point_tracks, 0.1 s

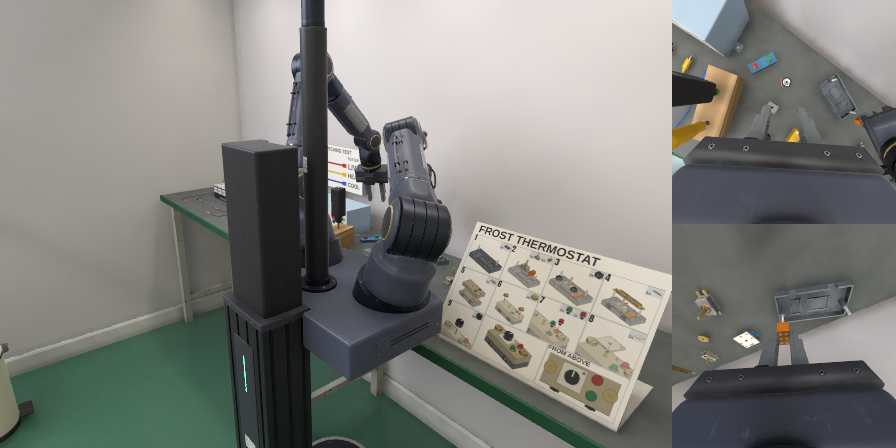R 334 35 1487, 33 87 36, -22 -30 93, 15. L 142 -93 1549, 19 80 57, 92 6 -39, 37. Base. Camera 612, 0 -95 -31
0: (425.6, 201.7, 1.444)
1: (437.3, 235.2, 1.471)
2: (432.8, 231.9, 1.504)
10: (370.9, 166.3, 1.481)
11: (383.6, 196.7, 1.538)
12: (368.0, 196.0, 1.560)
base: (0.000, 0.000, 0.000)

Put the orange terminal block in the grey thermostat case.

0: (426.6, 203.7, 1.471)
1: (437.7, 236.0, 1.504)
2: (433.4, 233.1, 1.531)
10: (370.8, 166.2, 1.481)
11: (383.5, 196.5, 1.538)
12: (368.0, 195.9, 1.560)
